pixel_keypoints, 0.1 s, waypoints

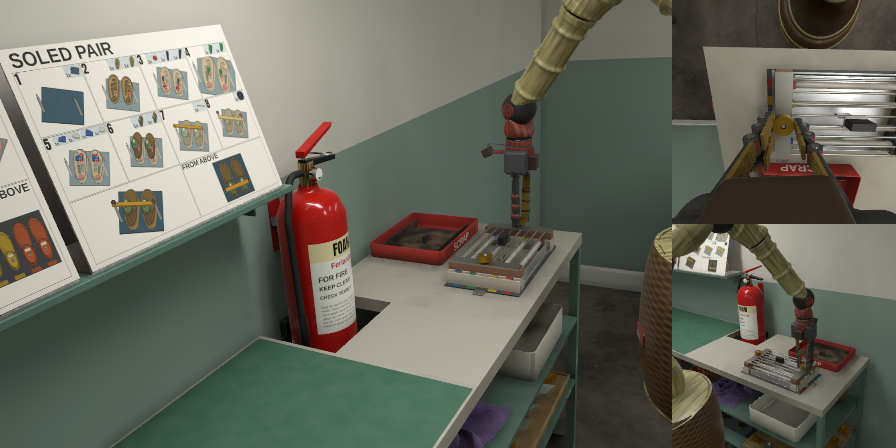R 467 -20 1667, 8 94 33, -47 33 -82, 31. Base. Camera 645, -9 -94 -32

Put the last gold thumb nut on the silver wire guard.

R680420500686481501674492500 B500500500
